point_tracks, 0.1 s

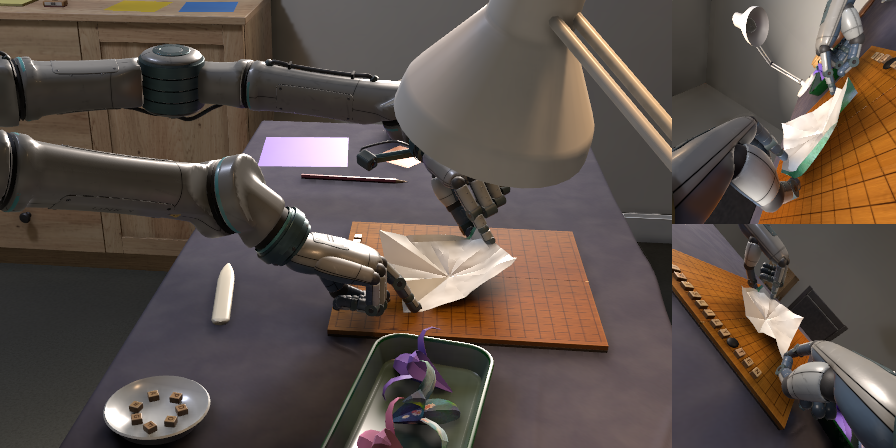R 32 115 976, 22 91 35, 97 -25 4, 0, tips 33 78 94, 29 110 116, 5 29 74, -8 26 69, -19 29 64. L 185 15 1108, 40 91 3, -22 6 97, 11, tips 15 -26 122, 15 -69 123, 6 -36 86, -8 -31 78, -18 -32 70. Camera 1255, 0 -91 -42
0: (339.8, 228.6, 0.933)
1: (354.7, 327.7, 0.975)
2: (371.9, 323.2, 0.976)
3: (0.033, 0.078, 0.094)
4: (0.029, 0.110, 0.116)
5: (0.005, 0.029, 0.074)
6: (-0.008, 0.026, 0.069)
7: (-0.019, 0.029, 0.064)
10: (442.1, 148.2, 1.104)
11: (475.0, 235.1, 1.123)
12: (484.3, 233.9, 1.092)
13: (0.015, -0.026, 0.122)
14: (0.015, -0.069, 0.123)
15: (0.006, -0.036, 0.086)
16: (-0.008, -0.031, 0.078)
17: (-0.018, -0.032, 0.070)

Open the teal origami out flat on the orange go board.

0: (340.4, 230.0, 0.935)
1: (354.4, 329.1, 0.976)
2: (371.6, 324.7, 0.977)
3: (0.032, 0.078, 0.094)
4: (0.029, 0.108, 0.116)
6: (-0.008, 0.026, 0.068)
7: (-0.018, 0.029, 0.065)
10: (443.0, 136.8, 1.097)
11: (475.9, 224.4, 1.116)
12: (485.2, 223.0, 1.087)
14: (0.015, -0.068, 0.123)
17: (-0.018, -0.033, 0.071)
